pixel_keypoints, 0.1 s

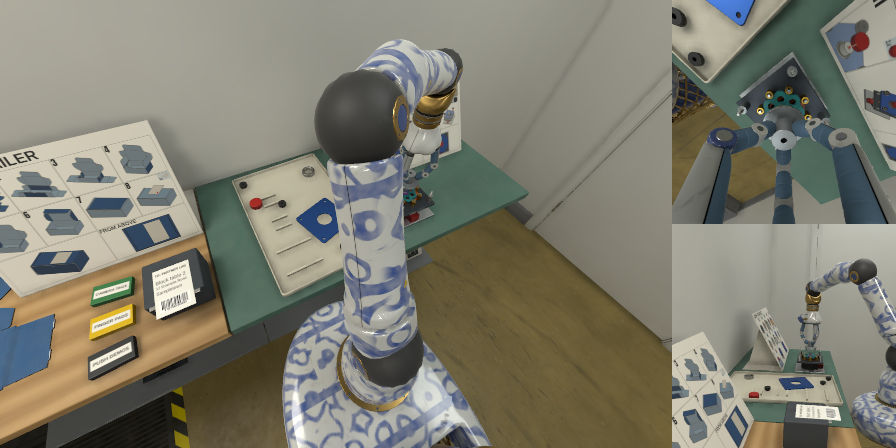R 194 -131 695, 0 60 80, 64 -61 46, 22, tips 0 -19 146, 16 10 146, -17 9 146. Base. Camera 612, 0 -60 -80

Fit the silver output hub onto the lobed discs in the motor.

R583372517569433520574426510t500510496i488493494m511492494
